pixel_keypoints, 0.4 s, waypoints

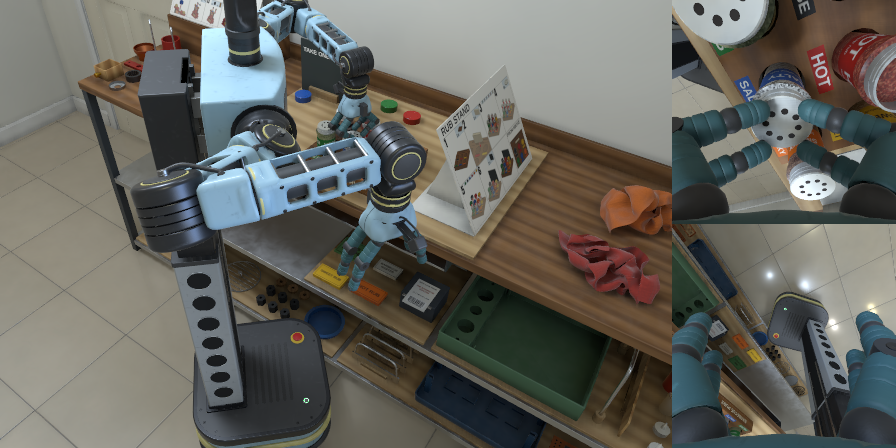R 78 64 901, -2 74 67, -88 30 -36, 112, tips 19 -66 131, 19 66 131, -19 66 131, -19 -66 131. L 48 -237 1491, -1 73 68, 84 -37 41, 18, tips 19 17 110, 19 -17 110, -19 -17 110, -19 18 110. Base. Camera 966, 2 -74 -67

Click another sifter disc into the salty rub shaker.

R552474500578537500511576500t500500500i500500500m500500500r500500500 L518320508522374509509381506t499501501i500500501m500499501r500499500 B500500500
